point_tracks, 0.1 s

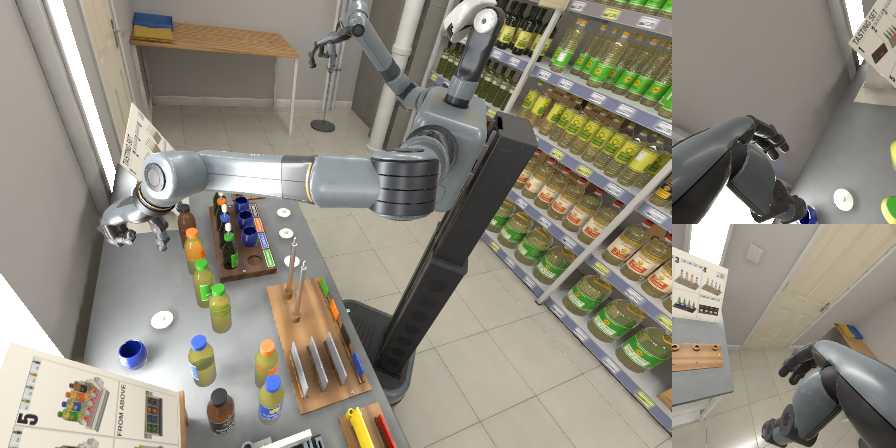R -55 -615 1266, -17 75 64, -89 -39 22, 60, tips 17 9 124, 27 85 125, 6 85 125, -13 40 67. L -388 34 648, -17 74 65, 98 20 3, 63, tips 17 -8 124, 27 -87 125, 6 -87 125, -13 -40 67. Base. Camera 815, 17 -75 -64
0: (325.4, 30.9, 1.189)
1: (330.0, 68.5, 1.257)
2: (312.0, 62.8, 1.275)
3: (0.017, 0.009, 0.124)
4: (0.027, 0.085, 0.125)
5: (0.006, 0.085, 0.125)
6: (-0.013, 0.040, 0.067)
10: (125.8, 191.7, 0.570)
11: (161.3, 244.1, 0.649)
12: (120.1, 235.9, 0.646)
13: (0.017, -0.008, 0.124)
14: (0.027, -0.087, 0.125)
15: (0.006, -0.087, 0.125)
16: (-0.013, -0.040, 0.067)
base: (0.000, 0.000, 0.000)

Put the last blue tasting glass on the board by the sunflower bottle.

3: (0.017, 0.008, 0.124)
4: (0.027, 0.084, 0.125)
10: (121.0, 218.2, 0.582)
11: (157.1, 266.0, 0.662)
12: (115.2, 259.0, 0.657)
13: (0.017, -0.007, 0.124)
